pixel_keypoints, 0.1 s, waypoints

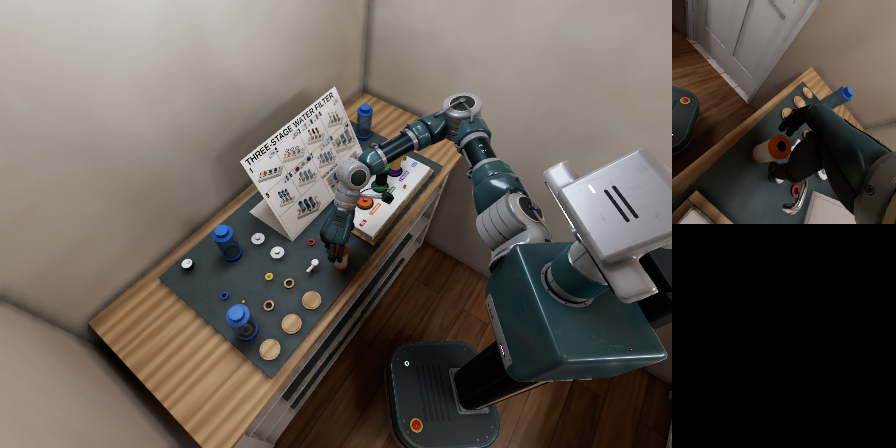R 16 69 981, 0 57 82, -38 76 -53, 52, tips 15 13 124, 24 80 125, 6 80 125, -10 40 66, -22 39 59. Base. Camera 954, 0 -57 -82

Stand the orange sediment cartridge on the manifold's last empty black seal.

R505506519508528514500553521t500505500i500494500m500494500r500500500l500500500 B500500500
